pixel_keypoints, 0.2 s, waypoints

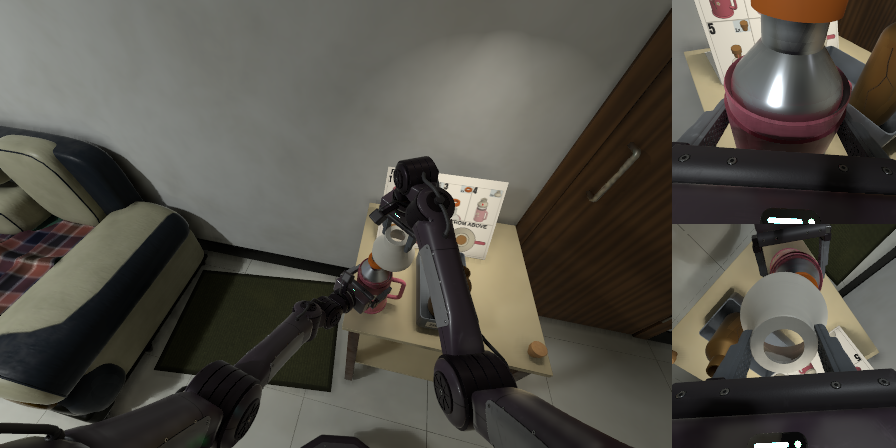R 153 36 708, 0 62 78, -65 -59 47, 62. L 115 170 875, 68 -29 67, 70 53 -48, 105. Base. Camera 904, 0 -67 -74

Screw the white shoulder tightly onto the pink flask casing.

R555467522559529519537506510 L511607500550598503522563497 B500500500
